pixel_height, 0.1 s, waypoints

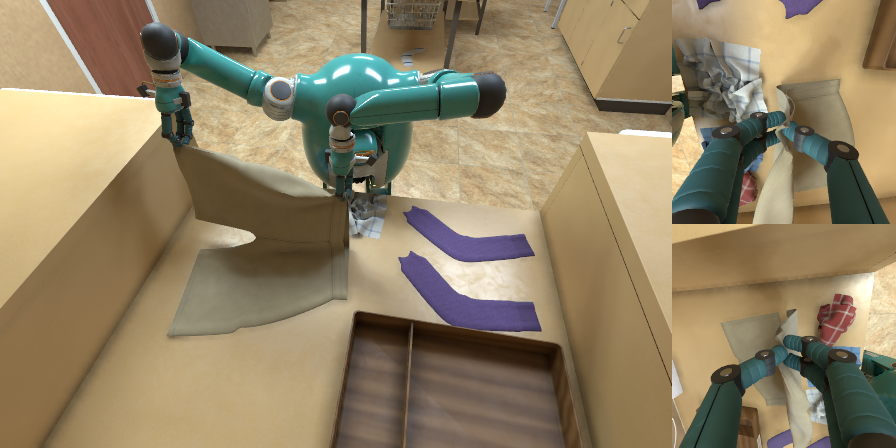R -426 531 734, -15 97 -17, 19 20 96, 0, tips 0 -5 142, 12 7 145, -12 6 145. L -13 659 649, -2 99 -11, -19 -12 -97, 0, tips 0 7 143, 12 -6 144, -12 -7 145. Base. Camera 878, -4 77 64, 100 5 0

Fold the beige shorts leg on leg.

R173156330502501501500t500516491i500486493m500486494 L342198208500499500500t500485491i500512494m500513494 B500500500
